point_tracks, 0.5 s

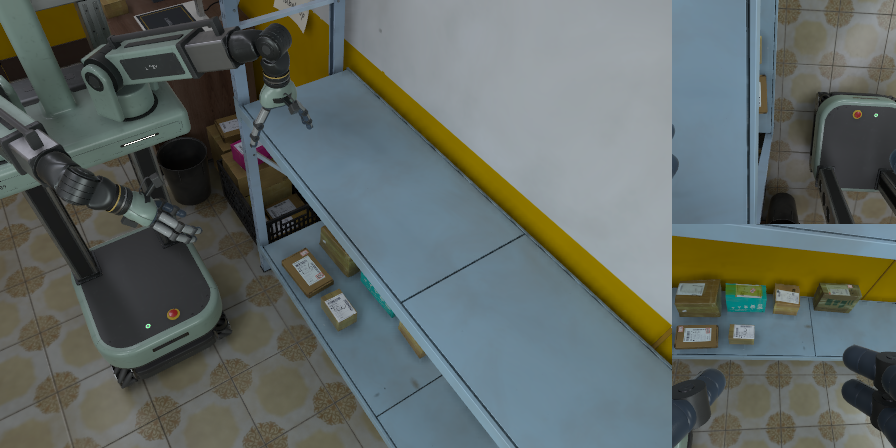R -335 -2 1173, 65 29 70, 51 52 -68, 72, tips 0 -45 146, 12 44 146, -12 44 146. L -136 -229 1299, -2 64 77, -85 40 -35, 126, tips 0 75 145, 12 -74 147, -12 -74 147. Camera 1807, 2 -64 -77
0: (136.4, 205.4, 1.089)
1: (179.1, 211.9, 1.205)
2: (192.1, 233.1, 1.142)
3: (0.000, -0.045, 0.146)
4: (0.012, 0.044, 0.146)
5: (-0.012, 0.044, 0.146)
10: (276.8, 90.1, 1.206)
11: (253.5, 140.6, 1.273)
12: (305.8, 120.8, 1.324)
13: (0.000, 0.075, 0.145)
14: (0.012, -0.074, 0.147)
15: (-0.012, -0.074, 0.147)

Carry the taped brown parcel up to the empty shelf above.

0: (141.2, 220.6, 1.087)
1: (194.3, 223.7, 1.184)
2: (194.4, 254.1, 1.121)
4: (0.012, 0.044, 0.147)
5: (-0.012, 0.044, 0.147)
10: (254.8, 109.5, 1.178)
11: (232.0, 160.1, 1.244)
12: (286.3, 139.3, 1.296)
